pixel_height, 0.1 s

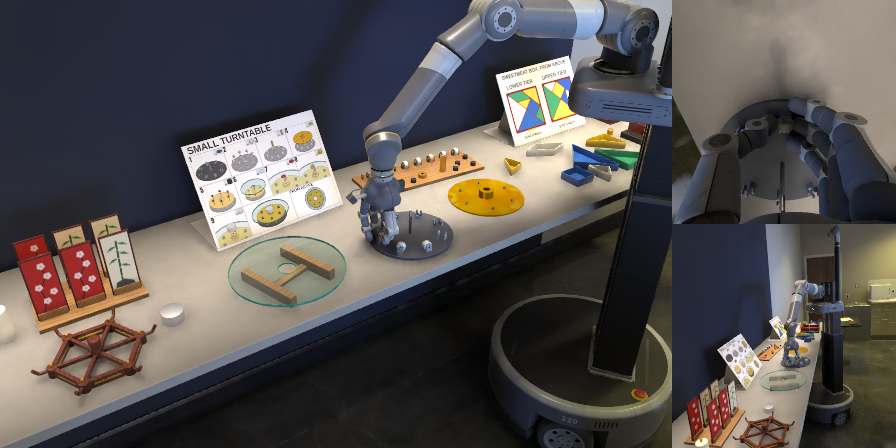R 90 934 1448, -1 100 1, -41 -1 91, 19, tips 0 -21 176, 30 14 177, 0 22 179, -30 14 177. Base. Camera 972, -2 53 85, 100 4 0

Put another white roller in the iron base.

R381233038500500500485t500502499i500502501m500493498r500501500 B500500500
